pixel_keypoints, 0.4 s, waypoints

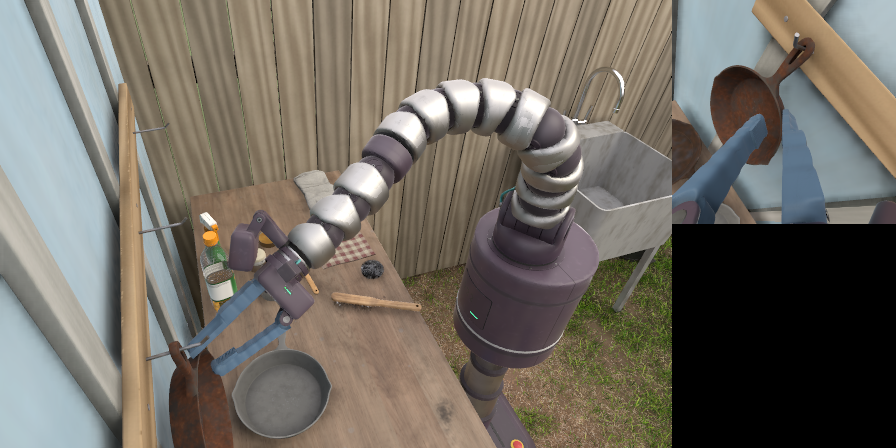R -212 196 701, -70 67 -25, -63 -75 -23, 30. Camera 1967, 0 -76 -65

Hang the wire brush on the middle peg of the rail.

R461550555423644574402616568
